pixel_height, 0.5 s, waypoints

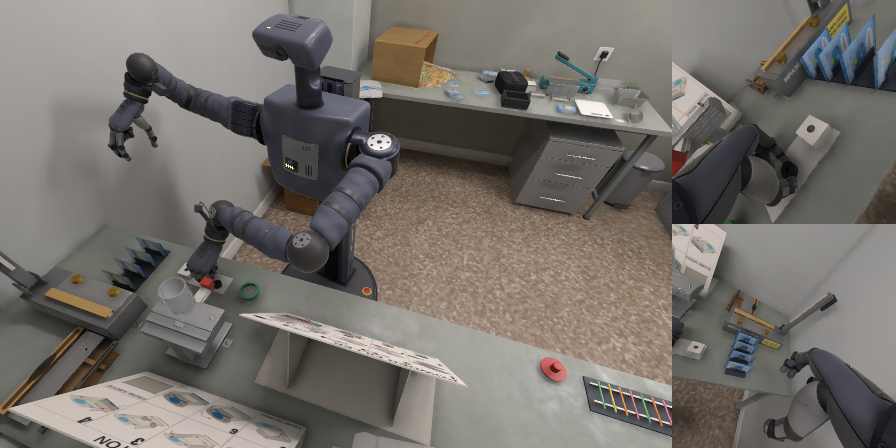R -573 499 791, 0 100 0, -62 0 -78, 68, tips 15 5 124, 24 88 125, 6 88 125, -10 40 66, -22 39 60. L -387 787 548, 0 100 0, 62 0 79, 10, tips 15 -28 124, 16 -63 126, 6 -44 72, -10 -40 64, -21 -39 57. Base. Camera 811, 0 72 70, 100 0 0

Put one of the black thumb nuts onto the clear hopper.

R139148312500500500501t500500500i500500500m500500500r500500500l500500500 L205269051500500500490t501488497i501511496m500500495r500500495l501499497
